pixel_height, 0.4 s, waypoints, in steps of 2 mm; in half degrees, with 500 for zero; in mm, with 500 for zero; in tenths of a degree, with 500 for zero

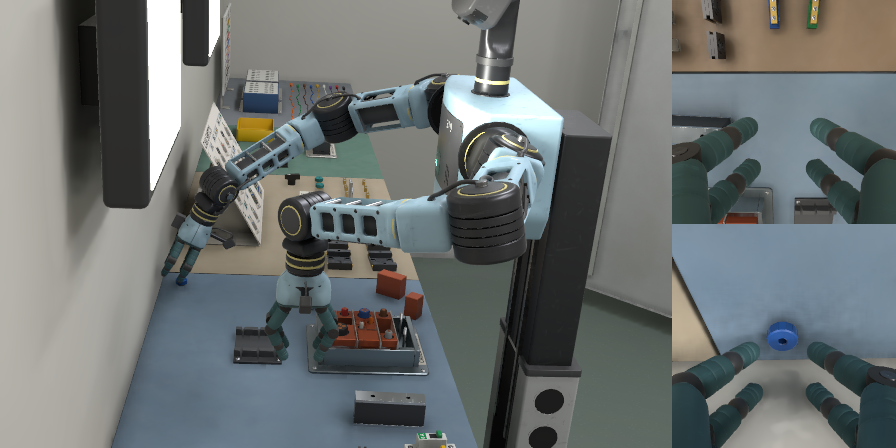R -309 803 1748, -43 90 -2, 5 0 -100, 34, tips 19 -26 131, 19 25 131, -19 26 131, -19 -25 131. L -14 672 1196, 0 100 -1, -100 0 -5, 38, tips 19 27 131, 19 -27 132, -19 -27 131, -19 26 131. Base. Camera 1722, 2 36 93, 100 -6 0

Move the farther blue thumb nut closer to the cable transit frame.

R174274453500500500501t500500499i500500500m500500500r500500500 L300346525500500500499t500500500i500500500m500500500r500500500 B500500500
